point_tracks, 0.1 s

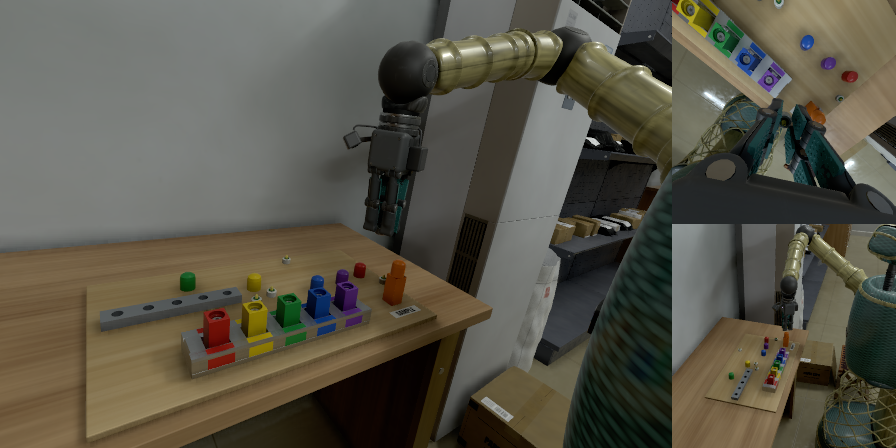R 79 -5 573, -12 94 31, 50 -21 84, 15. Camera 355, 13 -94 -30
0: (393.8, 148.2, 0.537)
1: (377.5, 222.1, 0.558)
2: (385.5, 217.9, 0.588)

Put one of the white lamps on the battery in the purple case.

0: (372.9, 164.3, 0.530)
1: (357.7, 237.8, 0.555)
2: (365.0, 233.9, 0.578)
